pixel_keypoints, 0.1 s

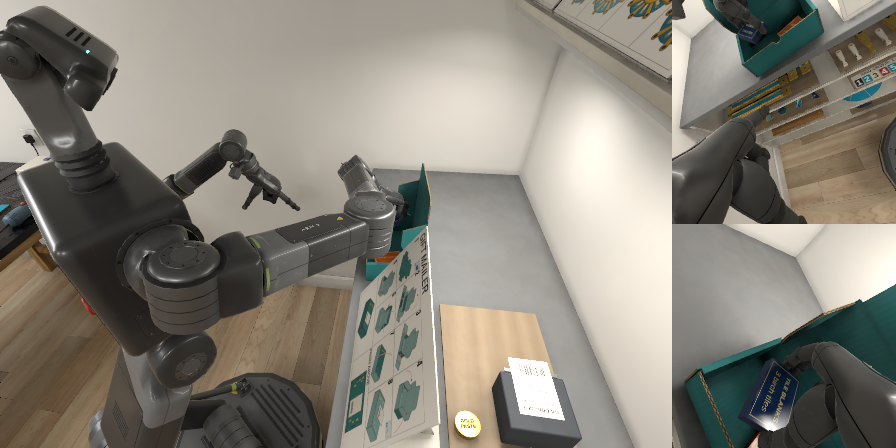R 158 -12 1074, 10 84 54, 91 -30 30, 73, tips 15 3 124, 24 90 125, 6 91 125, -10 43 56, -22 42 51. L -219 -47 1097, -20 77 61, -98 -10 -19, 94, tips 15 17 121, 27 -144 96, 5 -40 64, -10 -38 58, -21 -38 55. Base. Camera 1606, -4 -77 -64

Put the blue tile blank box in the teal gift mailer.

R550446509540504511561492506t500514500i499492500m500495499r500500500l501500500 L433428500409473499449479501t500500500i500499498m500501501r500501501l501500500
